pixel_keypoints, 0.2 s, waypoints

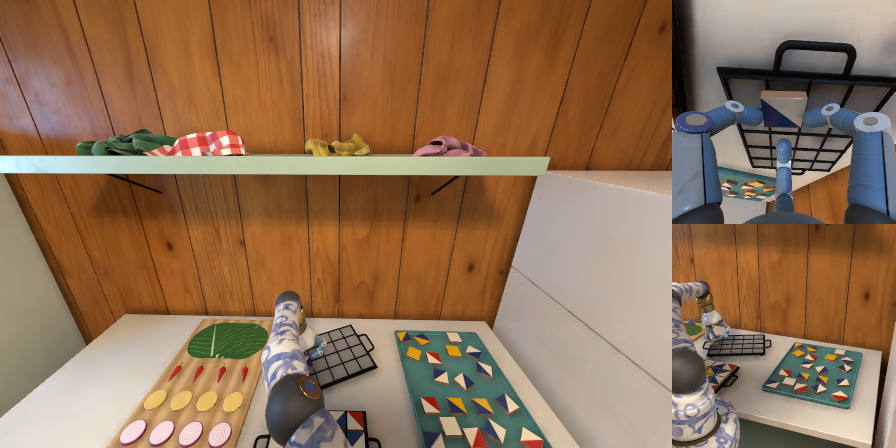R -87 458 808, 21 89 40, 8 -42 90, 40, tips 0 -33 134, 26 16 134, -17 10 129. Base. Camera 768, 0 -94 -35

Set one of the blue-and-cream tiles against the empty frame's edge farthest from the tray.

R464667509473714517475695500t500506498i493491495m500500500 B501499500
